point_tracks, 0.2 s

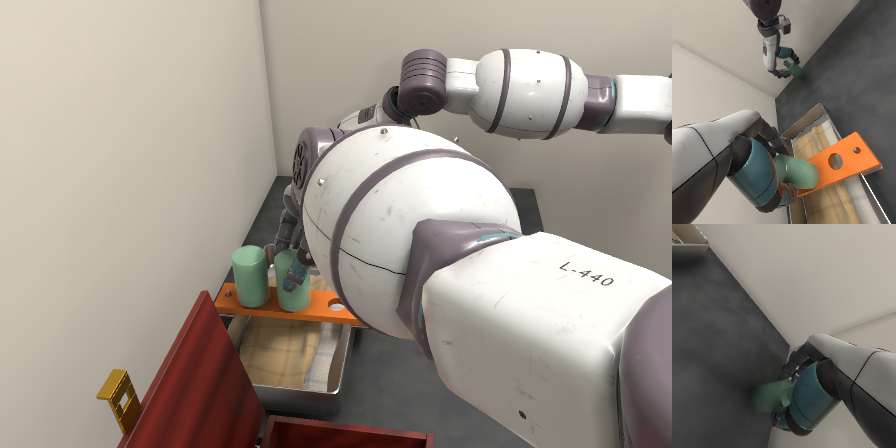R 63 -119 1142, 15 51 85, -96 -13 25, 39, tips 21 26 153, 31 87 155, 6 85 154. L -61 56 790, -35 78 51, 6 57 -82, 39, tips 21 -26 153, 30 -87 155, 6 -84 154. Base. Camera 622, -3 -82 -57
0: (359.4, 125.6, 1.041)
1: (380.5, 165.9, 1.135)
2: (352.0, 162.9, 1.150)
3: (0.021, 0.026, 0.153)
4: (0.031, 0.087, 0.155)
5: (0.006, 0.085, 0.154)
10: (320.2, 193.9, 0.729)
11: (291.2, 276.6, 0.766)
12: (291.3, 250.2, 0.815)
13: (0.021, -0.026, 0.153)
14: (0.030, -0.087, 0.155)
15: (0.006, -0.084, 0.154)
base: (0.000, 0.000, 0.000)

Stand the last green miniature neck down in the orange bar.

0: (359.1, 118.5, 1.036)
1: (376.3, 160.4, 1.130)
2: (355.0, 158.2, 1.141)
3: (0.022, 0.045, 0.149)
4: (0.030, 0.073, 0.152)
5: (0.006, 0.077, 0.152)
10: (319.9, 194.3, 0.729)
11: (291.1, 273.6, 0.772)
12: (291.1, 253.4, 0.809)
13: (0.021, -0.031, 0.153)
14: (0.029, -0.084, 0.155)
15: (0.006, -0.083, 0.154)
